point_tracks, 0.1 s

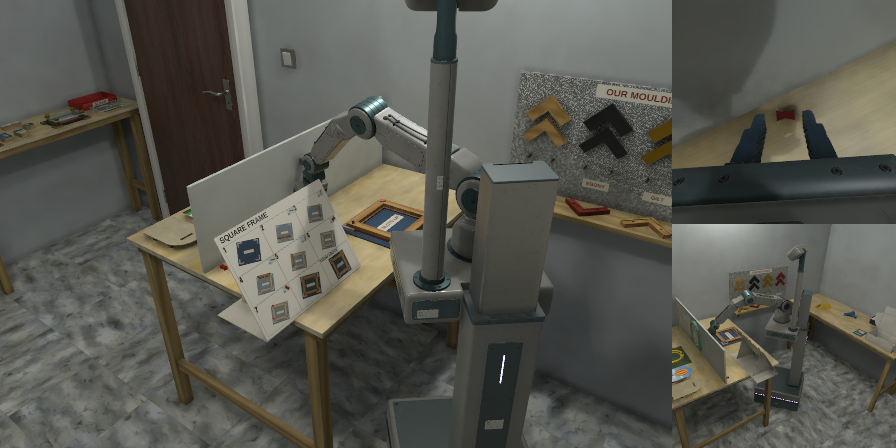R -104 -66 1991, -17 63 76, 85 -29 44, 38. Base. Camera 972, -4 -87 -50
0: (310.8, 181.9, 1.900)
1: (299.1, 207.0, 1.979)
2: (313.1, 202.5, 2.004)
base: (0.000, 0.000, 0.000)

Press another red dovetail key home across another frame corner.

0: (311.2, 181.8, 1.902)
1: (299.4, 206.9, 1.980)
2: (313.5, 202.4, 2.005)
